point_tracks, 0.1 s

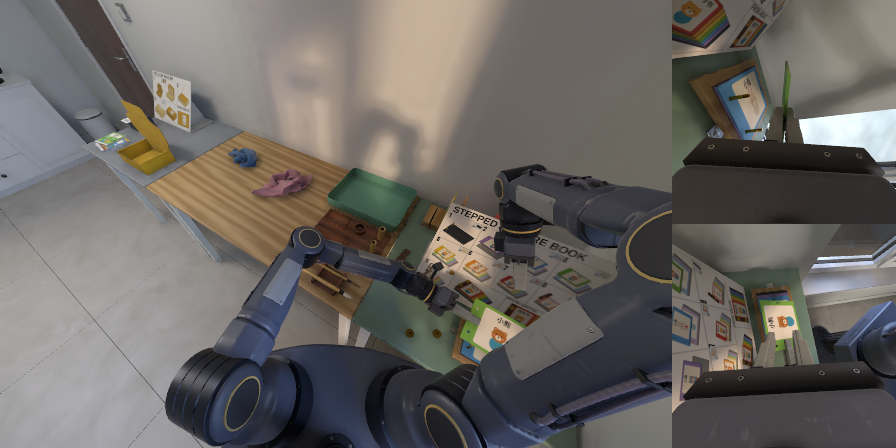R 418 127 508, 25 92 31, -62 40 -67, 24. L 384 268 625, 81 50 -29, -8 -39 -92, 3. Base. Head 4 50. Camera 1518, 0 -64 -77
0: (519.7, 231.3, 0.471)
1: (520.0, 273.7, 0.523)
2: (518.7, 284.8, 0.493)
10: (432.3, 293.5, 0.659)
11: (474.8, 319.1, 0.614)
12: (470.8, 319.1, 0.635)
base: (0.000, 0.000, 0.000)
head: (0.071, 0.872)

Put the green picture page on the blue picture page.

0: (524.9, 231.2, 0.467)
1: (524.9, 273.9, 0.519)
2: (523.8, 285.1, 0.490)
10: (438.2, 300.6, 0.658)
11: (480.6, 326.0, 0.618)
12: (476.3, 327.1, 0.635)
